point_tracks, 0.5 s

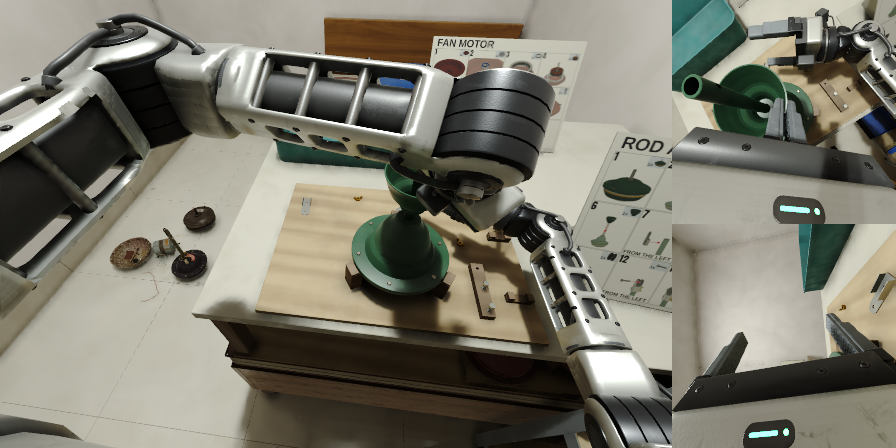R 204 -95 563, -75 -54 39, 1 58 81, 110. L 155 -41 382, 27 9 96, 59 77 -24, 4. Base. Head 8 49. Camera 513, 0 -66 -75
0: (493.3, 206.6, 0.516)
1: (445.9, 150.8, 0.510)
2: (427.4, 197.3, 0.616)
10: (462.9, 169.6, 0.267)
11: (453.9, 200.1, 0.379)
12: (441.8, 187.0, 0.385)
base: (0.000, 0.000, 0.000)
head: (0.146, 0.851)

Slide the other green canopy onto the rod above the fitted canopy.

10: (454.6, 188.4, 0.285)
11: (447.4, 211.1, 0.398)
12: (437.9, 200.6, 0.403)
head: (0.144, 0.850)
